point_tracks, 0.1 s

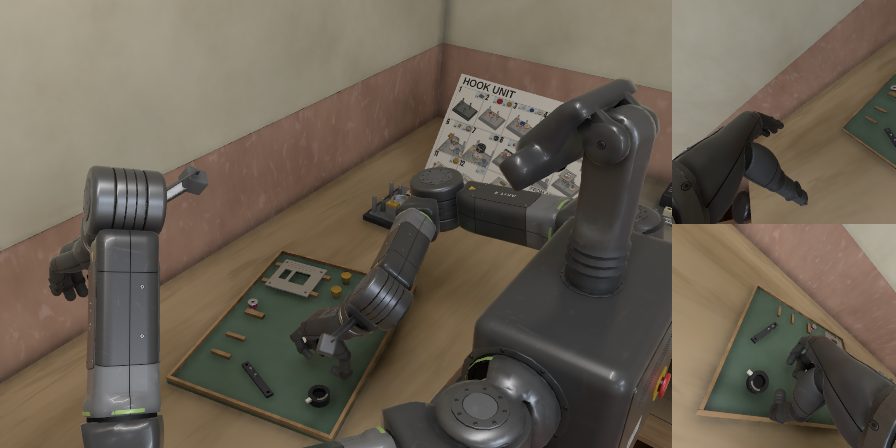R -23 240 1060, 1 83 55, -77 -34 53, 26, tips 16 19 106, 16 75 107, 6 44 74, -10 40 66, -22 39 60. L -280 99 802, 1 83 55, 78 34 -53, 96, tips 15 12 123, 21 -106 124, 4 -106 125, -13 -107 122, -28 -104 102. Base. Camera 845, -1 -84 -55
0: (319.4, 312.3, 0.994)
1: (331.8, 372.8, 1.048)
2: (310.9, 360.1, 1.072)
3: (0.016, 0.019, 0.106)
4: (0.016, 0.075, 0.107)
5: (0.006, 0.044, 0.074)
6: (-0.010, 0.040, 0.066)
7: (-0.022, 0.039, 0.060)
10: (93.5, 222.1, 0.736)
11: (142.8, 320.3, 0.771)
12: (88.6, 283.4, 0.833)
13: (0.015, 0.012, 0.123)
14: (0.021, -0.106, 0.124)
15: (0.004, -0.106, 0.125)
16: (-0.013, -0.107, 0.122)
17: (-0.028, -0.104, 0.102)
base: (0.000, 0.000, 0.000)

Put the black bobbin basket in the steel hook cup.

0: (315.4, 328.5, 0.986)
1: (328.1, 388.7, 1.040)
2: (307.1, 375.6, 1.064)
3: (0.016, 0.019, 0.107)
4: (0.016, 0.075, 0.108)
7: (-0.021, 0.039, 0.060)
10: (93.9, 221.8, 0.736)
11: (143.0, 320.1, 0.771)
12: (88.8, 283.2, 0.833)
base: (0.000, 0.000, 0.001)
